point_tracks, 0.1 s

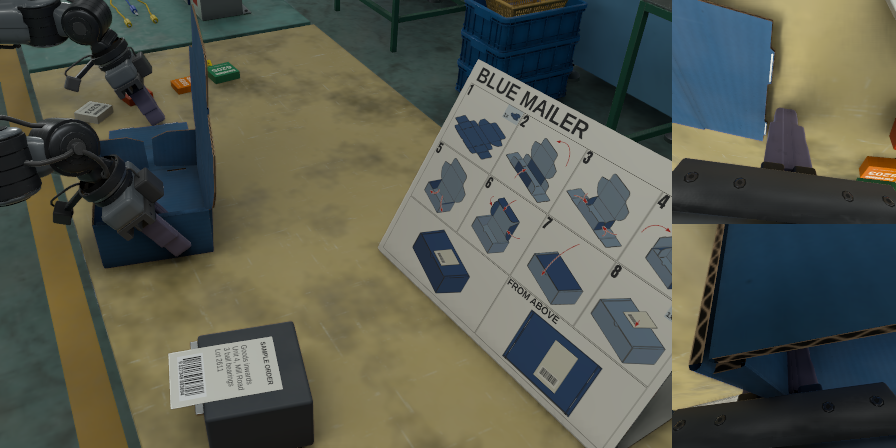R -226 23 980, 53 57 63, -24 -61 76, 14. L -343 -204 1301, 42 71 56, -23 -52 83, 0. Base. Camera 1489, 0 -80 -60
0: (115.1, 188.4, 0.905)
1: (177.4, 246.3, 0.967)
2: (176.0, 231.5, 0.993)
10: (116.5, 61.9, 1.234)
11: (154.2, 113.4, 1.309)
12: (154.3, 117.4, 1.293)
base: (0.000, 0.000, 0.000)

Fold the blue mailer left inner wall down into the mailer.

0: (112.9, 195.8, 0.911)
1: (176.0, 250.8, 0.976)
2: (174.9, 238.0, 0.997)
10: (116.2, 62.9, 1.235)
11: (153.9, 114.3, 1.311)
12: (154.0, 118.3, 1.294)
